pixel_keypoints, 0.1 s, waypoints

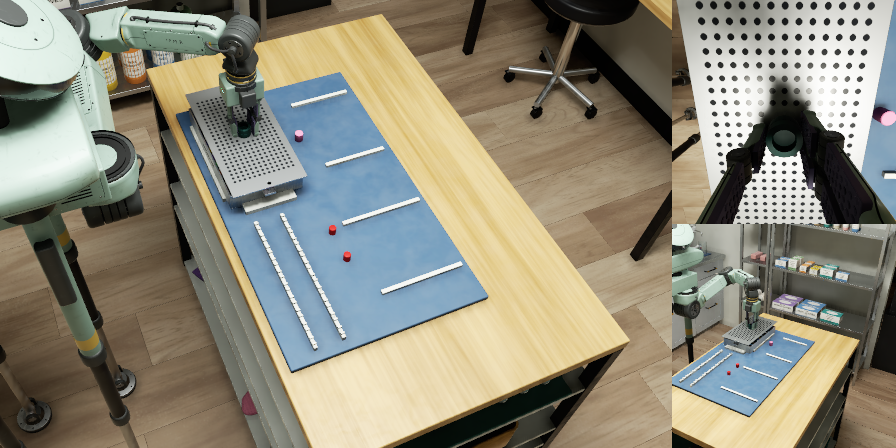R -207 -218 1653, -7 60 79, 91 -29 30, 30. Base. Camera 1289, 6 -61 -79

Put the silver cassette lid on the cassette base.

R405295501403358504412354499 B500500500
